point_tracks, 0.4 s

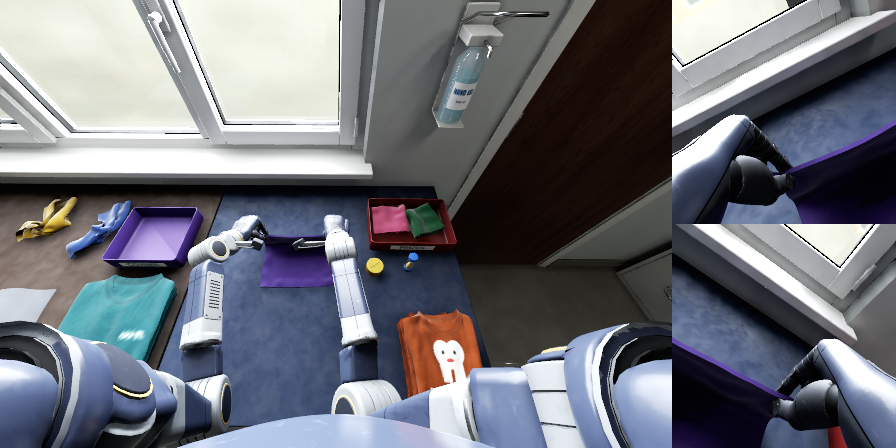R -24 37 795, -10 37 92, 0 -93 37, 0, tips 15 38 126, 16 53 126, 6 45 63, -10 43 56, -22 42 51. L -234 38 794, 25 35 90, 0 93 -37, 0, tips 13 -41 125, 17 -53 126, 6 -45 63, -10 -43 56, -22 -42 51. Base. Head 0 54. Camera 754, 0 -58 -81
0: (330.9, 220.7, 0.684)
1: (327.7, 237.2, 0.791)
2: (327.8, 231.5, 0.799)
3: (0.015, 0.038, 0.126)
4: (0.016, 0.053, 0.126)
5: (0.006, 0.045, 0.063)
6: (-0.010, 0.043, 0.056)
7: (-0.022, 0.042, 0.051)
10: (242.4, 221.3, 0.686)
11: (263.7, 237.3, 0.790)
12: (264.4, 231.5, 0.798)
13: (0.013, -0.041, 0.125)
14: (0.017, -0.053, 0.126)
15: (0.006, -0.045, 0.063)
16: (-0.010, -0.043, 0.056)
17: (-0.022, -0.042, 0.051)
base: (0.000, 0.000, 0.000)
head: (0.000, 0.948)

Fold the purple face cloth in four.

0: (331.8, 241.1, 0.682)
1: (328.4, 249.4, 0.796)
2: (328.4, 243.4, 0.800)
3: (0.017, 0.060, 0.117)
4: (0.021, 0.032, 0.117)
7: (-0.021, 0.041, 0.051)
10: (242.7, 242.2, 0.683)
11: (264.6, 250.3, 0.794)
12: (265.0, 244.1, 0.799)
13: (0.017, -0.061, 0.117)
14: (0.020, -0.031, 0.116)
17: (-0.021, -0.042, 0.051)
